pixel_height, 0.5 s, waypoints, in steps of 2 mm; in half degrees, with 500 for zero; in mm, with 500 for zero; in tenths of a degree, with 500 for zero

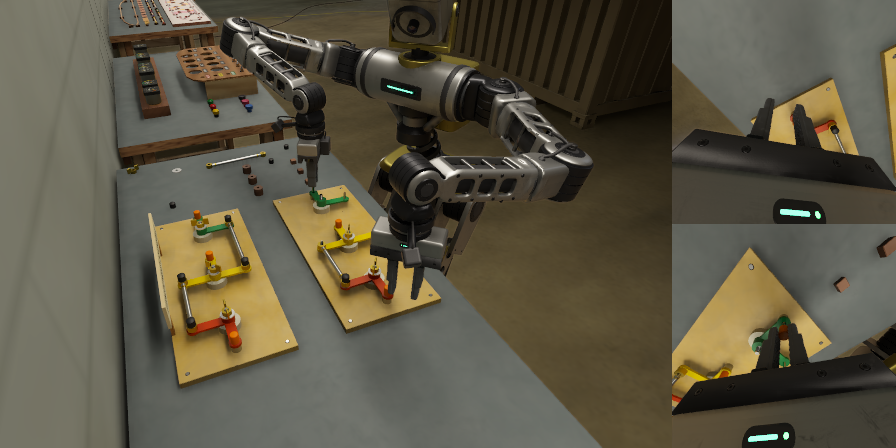R -64 569 999, 0 100 0, 12 0 99, 13. L 108 530 563, -1 100 -1, -94 0 34, 28. Base. Camera 1496, -1 58 82, 100 1 0

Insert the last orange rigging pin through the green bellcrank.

R312185454500500500493 L402287483500501500500 B500500500
